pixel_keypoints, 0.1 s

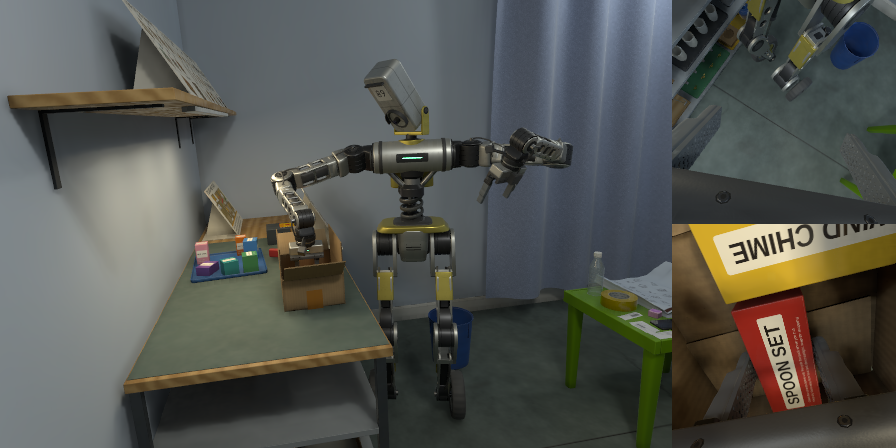R -96 177 1520, 3 93 36, -99 9 -14, 51. L 513 -89 1444, -20 75 63, 87 -17 47, 110. Base. Camera 556, -6 -97 -23

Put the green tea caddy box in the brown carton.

R469526499482572500459576499 L672412500 B500500500
